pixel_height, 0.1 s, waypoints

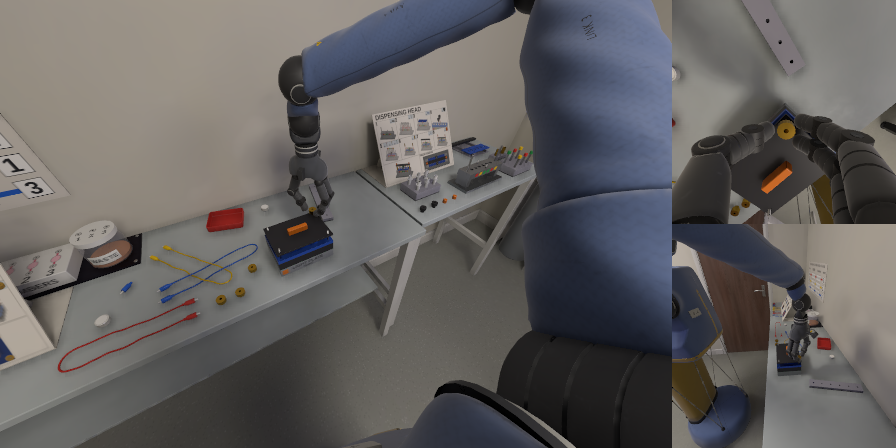R -77 468 609, 0 100 0, 94 0 -34, 24, tips 0 -24 177, 15 23 178, -15 23 178. Base. Camera 591, 0 66 75, 100 0 0

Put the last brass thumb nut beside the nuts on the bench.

R311205123501588500499t500500500i500500500m500500500 B500500500
